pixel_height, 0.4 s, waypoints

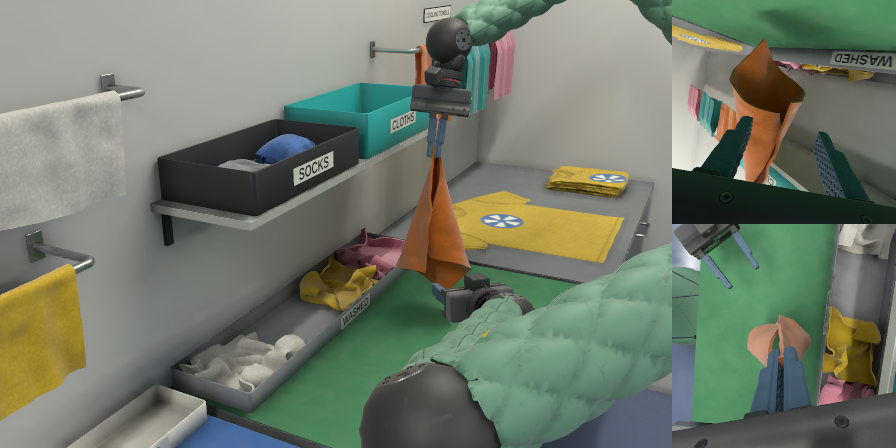R 184 328 1295, -14 96 -25, -98 -9 18, 3. L 208 540 1133, -22 18 96, -97 0 -23, 60. Base. Camera 684, 0 34 94, 100 1 0

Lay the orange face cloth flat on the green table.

R431150355492541490501 L458285145501488500500 B500500500
